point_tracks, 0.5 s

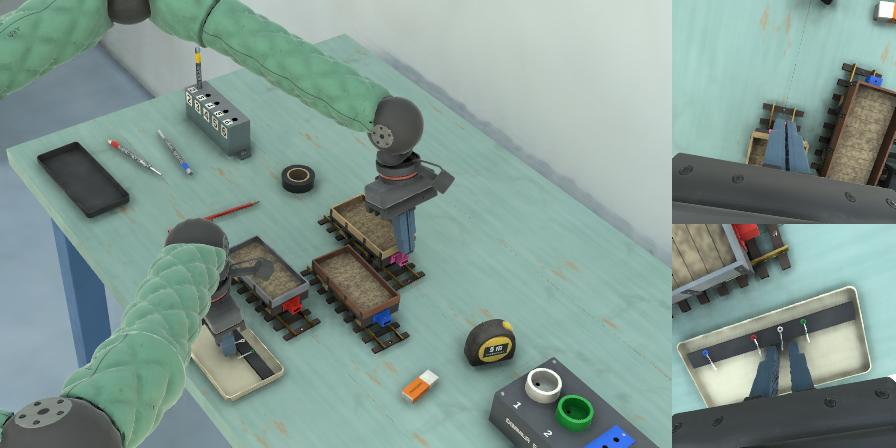R -168 179 1500, 10 69 72, 51 58 -63, 14. L 113 32 1606, 11 87 48, -79 37 -49, 1. Camera 1144, 5 -75 -66
0: (208.5, 290.6, 1.414)
1: (219.0, 334.3, 1.511)
2: (228.8, 348.9, 1.489)
10: (398.6, 176.4, 1.548)
11: (399.8, 245.1, 1.601)
12: (409.7, 240.1, 1.611)

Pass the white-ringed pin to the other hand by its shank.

0: (208.6, 291.0, 1.414)
1: (221.0, 337.6, 1.507)
2: (226.8, 346.3, 1.494)
10: (397.6, 183.0, 1.557)
11: (399.0, 251.0, 1.610)
12: (408.4, 246.2, 1.619)
